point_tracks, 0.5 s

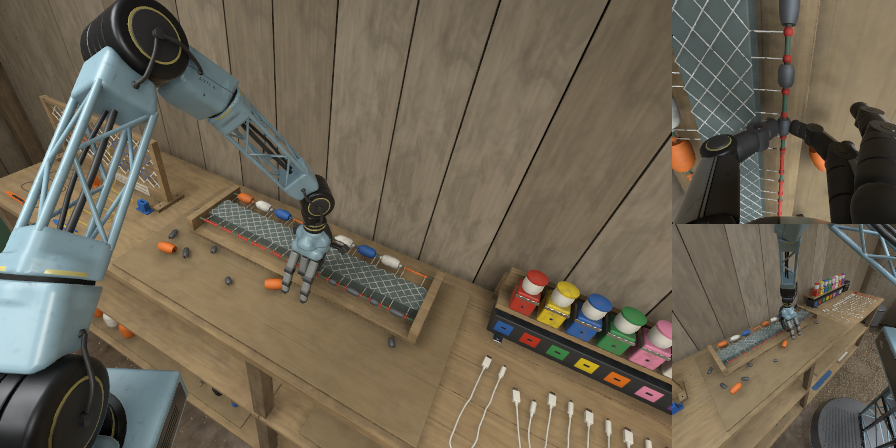R -67 135 1073, -6 73 68, -50 57 -65, 10, tips 0 -18 173, 30 95 176, 0 16 176, -30 96 176. Base. Camera 878, 7 -76 -65
0: (313.1, 240.5, 0.991)
1: (315.1, 265.6, 1.083)
2: (309.5, 272.3, 1.063)
3: (0.000, -0.018, 0.173)
4: (0.030, 0.095, 0.176)
5: (0.000, 0.016, 0.176)
6: (-0.030, 0.096, 0.176)
base: (0.000, 0.000, 0.000)

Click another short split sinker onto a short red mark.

0: (312.9, 239.8, 0.989)
1: (313.9, 266.3, 1.077)
2: (310.1, 270.8, 1.063)
3: (0.000, -0.001, 0.167)
5: (0.000, -0.013, 0.163)
6: (-0.030, 0.096, 0.175)
